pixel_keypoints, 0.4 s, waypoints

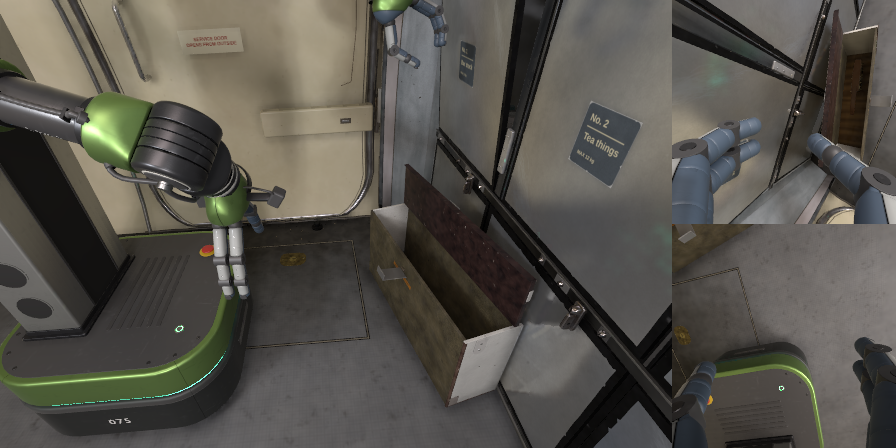R -144 50 556, 9 78 62, -4 63 -78, 126, tips 0 -75 146, 12 74 147, -12 74 147. L 185 -357 697, 65 67 37, -75 64 17, 44, tips 0 31 146, 12 -30 147, -12 -30 147. Camera 872, -4 -81 -59

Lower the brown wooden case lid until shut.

R407542630 L551255597570338591595306591t500500500i500500500m500500500
